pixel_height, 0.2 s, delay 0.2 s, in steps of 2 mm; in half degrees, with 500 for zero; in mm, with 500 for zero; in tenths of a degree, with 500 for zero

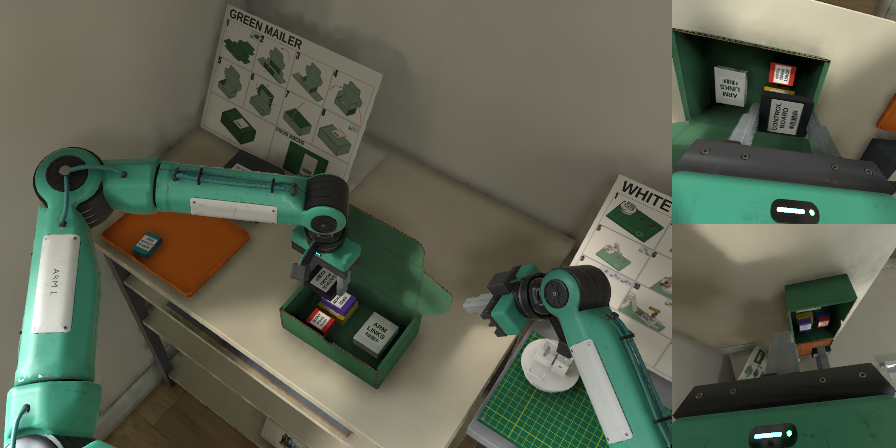R 224 925 560, -51 78 36, -59 0 -81, 0. L -21 963 638, -1 100 1, -81 -1 58, 59. Base. Camera 1896, 0 78 62, 100 0 0

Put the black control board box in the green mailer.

R473305485 L371308449500500499490 B500500500
